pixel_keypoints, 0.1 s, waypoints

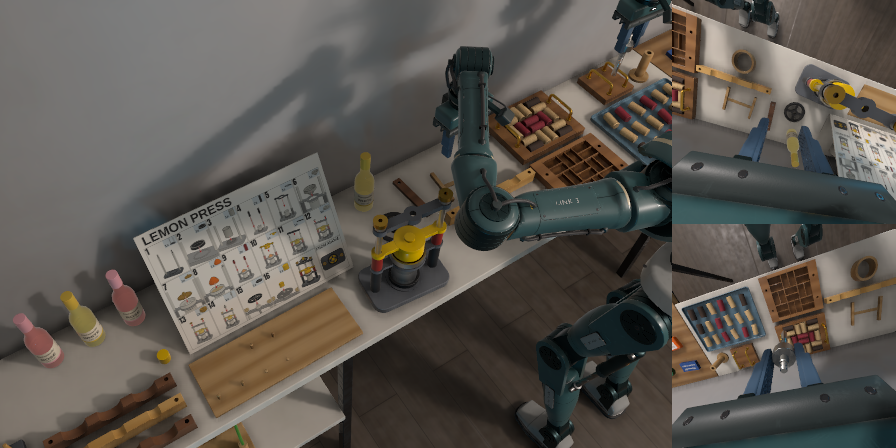R 647 -401 1460, 1 58 81, -88 39 -27, 29. L 244 -160 1331, 1 59 81, -80 49 -35, 42. Base. Camera 1321, -1 -58 -81

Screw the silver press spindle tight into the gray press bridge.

R801163460787231462773240464 L627316500 B500500500
